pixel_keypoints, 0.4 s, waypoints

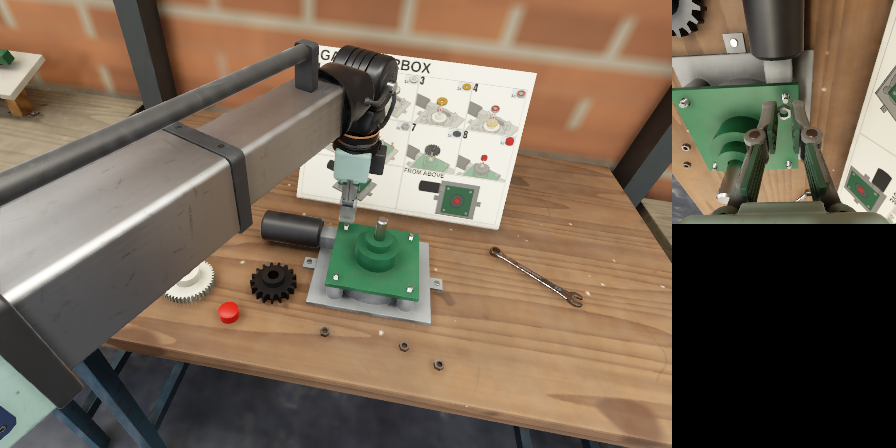R 21 -24 651, -7 73 68, 17 -66 73, 12. Base. Camera 512, 6 -73 -68

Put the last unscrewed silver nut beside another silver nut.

R530367320518481350522469339 B500500500
